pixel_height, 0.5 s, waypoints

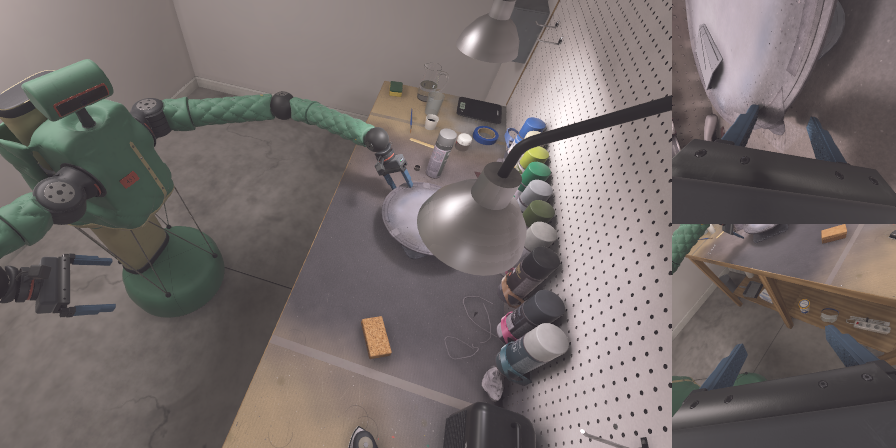R -498 728 360, 69 63 35, 38 9 -92, 110. L 300 933 908, 55 76 -34, -64 65 40, 68. Camera 985, 4 80 61, 100 -5 0

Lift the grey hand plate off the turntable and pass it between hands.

R106283258500500500500 L388191047501491501499
